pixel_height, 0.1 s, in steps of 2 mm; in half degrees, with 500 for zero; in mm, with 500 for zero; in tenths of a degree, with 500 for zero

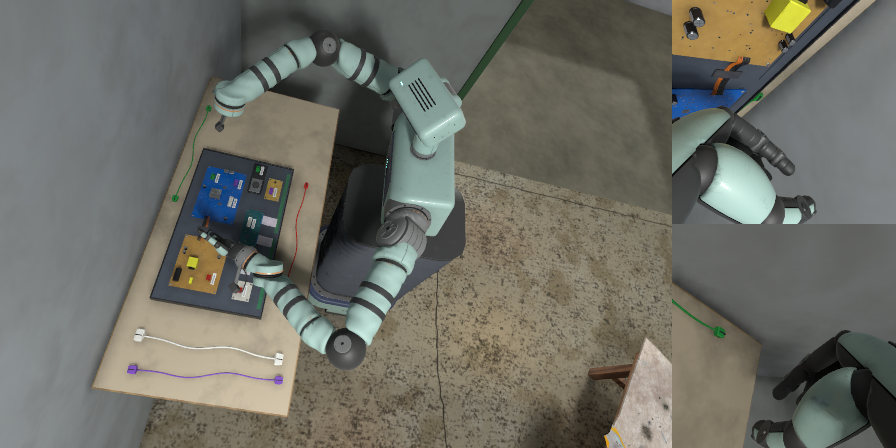R -114 947 825, 36 86 36, -71 0 71, 12, tips 12 22 104, 13 56 105, 5 37 62. L -146 977 408, -81 -51 29, 29 -78 -55, 12, tips 13 -22 104, 13 -57 105, 5 -37 62. Base. Camera 1960, 19 88 43, 98 -21 0

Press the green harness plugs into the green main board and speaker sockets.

R228102502505501499501t500500500i500500500m500500499 L201229489473511505501t500500500i500500500m500500500 B500500500
